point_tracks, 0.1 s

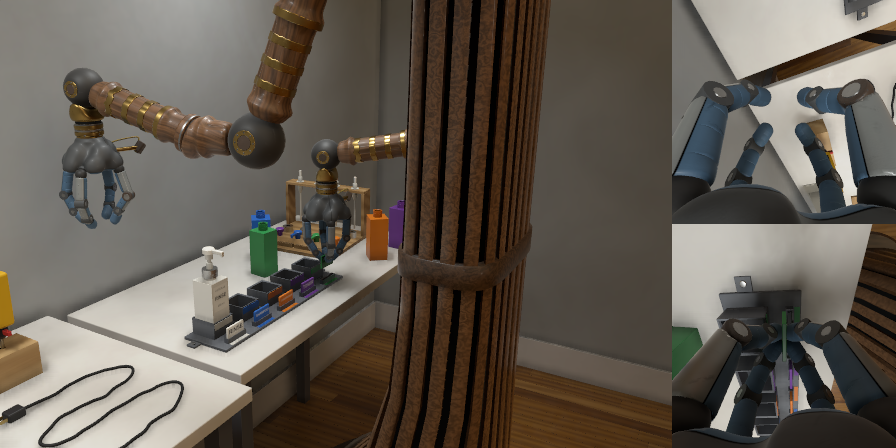R -25 85 1791, 0 95 30, 20 30 -93, 9, tips 0 -14 178, 14 1 178, 1 14 178, -13 -1 178. L -529 -17 1439, 0 95 30, 99 3 -10, 50, tips 0 35 178, 34 0 179, 0 -35 179, -35 0 179. Base. Camera 698, 0 -95 -30
0: (325.8, 212.4, 1.755)
1: (325.1, 252.0, 1.805)
2: (327.0, 255.5, 1.778)
3: (0.000, -0.014, 0.178)
4: (0.014, 0.001, 0.178)
5: (0.001, 0.014, 0.178)
6: (-0.013, -0.001, 0.178)
10: (92.0, 162.5, 1.402)
11: (113.1, 215.7, 1.435)
12: (83.1, 214.7, 1.442)
13: (0.000, 0.035, 0.178)
14: (0.034, 0.000, 0.179)
15: (0.000, -0.035, 0.179)
16: (-0.035, 0.000, 0.179)
base: (0.000, 0.000, 0.000)

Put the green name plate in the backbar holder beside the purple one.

0: (326.7, 219.6, 1.747)
1: (325.9, 259.9, 1.792)
2: (327.6, 262.4, 1.774)
3: (0.000, -0.009, 0.176)
4: (0.006, -0.004, 0.174)
5: (-0.003, 0.008, 0.175)
6: (-0.006, 0.003, 0.175)
10: (91.9, 162.5, 1.402)
11: (113.1, 215.8, 1.435)
12: (82.7, 214.8, 1.442)
14: (0.035, 0.000, 0.178)
15: (0.000, -0.035, 0.178)
16: (-0.035, 0.000, 0.178)
